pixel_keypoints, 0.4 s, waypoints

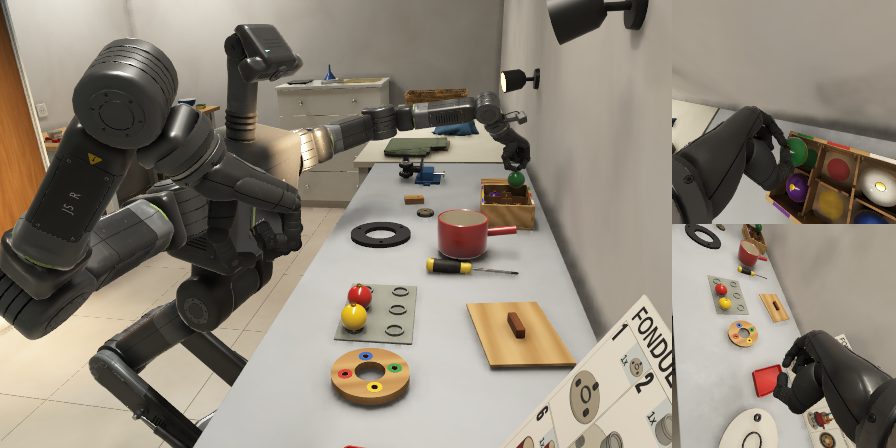R -79 46 548, 5 93 35, 84 -23 48, 1, tips 18 34 107, 19 59 108, 7 43 74, -10 40 66, -22 39 60. L 531 -153 1499, 8 96 28, -86 21 -47, 0, tips 18 -34 107, 19 -54 108, 7 -44 65, -11 -42 58, -22 -41 53. Base. Camera 1316, -5 -93 -35

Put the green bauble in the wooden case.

R414400500415568498437558502t500500500i500499500m499500499r500500500l500500500 L677393516675453515679451515t500496498i500504498m500500500r500500500l500500500 B500500500
